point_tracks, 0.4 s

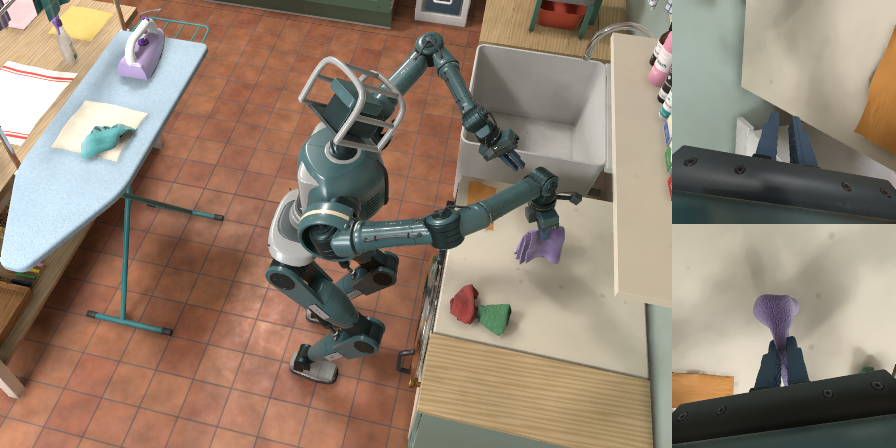R 581 27 1845, 23 66 72, 15 71 -69, 9. L 552 -178 2000, 70 60 38, -64 29 71, 14. Base. Camera 2458, 0 -61 -79
0: (542.1, 203.7, 1.759)
1: (540.5, 229.1, 1.855)
2: (544.2, 236.4, 1.835)
10: (492.7, 138.8, 1.955)
11: (512.2, 166.5, 2.012)
12: (521.5, 162.5, 1.988)
base: (0.000, 0.000, 0.000)

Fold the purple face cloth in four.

0: (540.0, 199.5, 1.751)
1: (538.7, 226.5, 1.844)
2: (544.1, 232.0, 1.827)
